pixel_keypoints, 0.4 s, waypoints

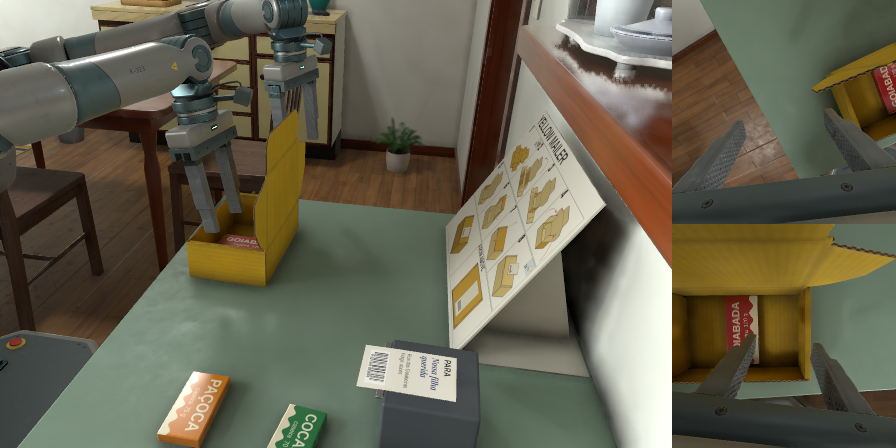R -191 -15 971, 16 91 38, -35 42 -84, 70. L -76 -170 1180, 7 90 43, -48 41 -78, 100. Base. Camera 541, 4 -89 -45

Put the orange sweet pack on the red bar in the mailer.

R334434325380541318317571328 L456289499447389500477363500
